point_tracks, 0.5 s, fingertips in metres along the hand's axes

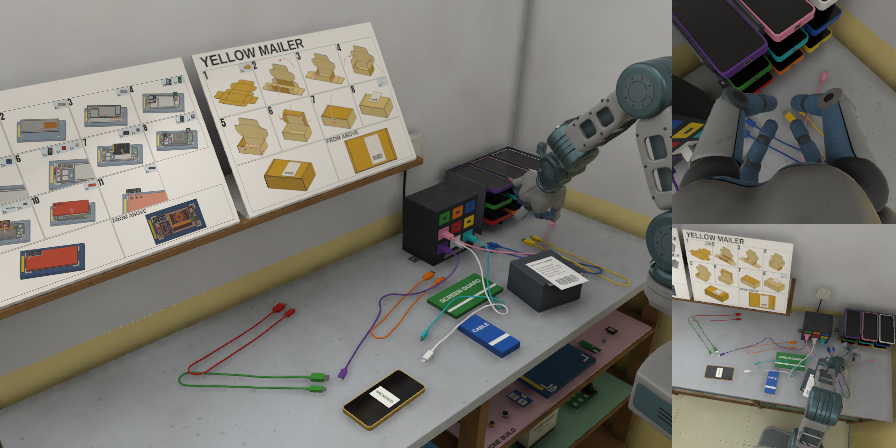R 481 -44 1633, 2 31 95, 71 67 -24, 32, tips 0 -25 157, 26 0 158, 0 26 158, -26 0 158. Base. Camera 854, -1 -88 -47
0: (543.2, 187.5, 1.519)
1: (521.5, 198.2, 1.639)
2: (537.8, 212.2, 1.627)
3 thumb: (0.000, -0.025, 0.157)
4 index: (0.026, 0.000, 0.158)
5 middle: (0.000, 0.026, 0.158)
6 ring: (-0.026, 0.000, 0.158)
base: (0.000, 0.000, 0.000)

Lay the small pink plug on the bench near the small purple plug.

0: (555.1, 196.2, 1.594)
1: (542.9, 205.5, 1.715)
2: (556.6, 220.4, 1.695)
4 index: (0.025, 0.000, 0.158)
5 middle: (0.000, 0.026, 0.157)
6 ring: (-0.026, 0.000, 0.157)
